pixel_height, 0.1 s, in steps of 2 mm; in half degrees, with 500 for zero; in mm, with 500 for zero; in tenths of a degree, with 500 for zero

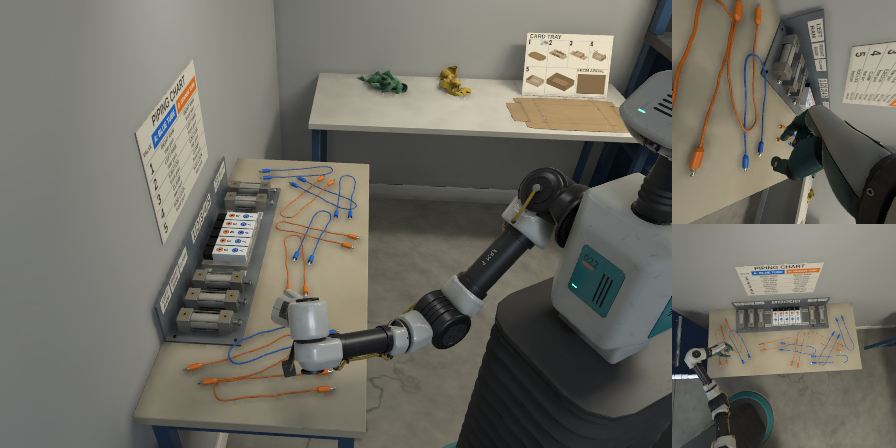R -60 890 784, 38 76 53, -88 11 47, 16, tips 15 25 124, 15 68 125, 6 44 75, -10 40 66, -21 39 60. Base. Camera 1864, 1 61 79, 100 -2 0

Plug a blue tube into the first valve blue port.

R302319486503503500499t500500500i500500500m500500500r500500500l500500500 B500500500
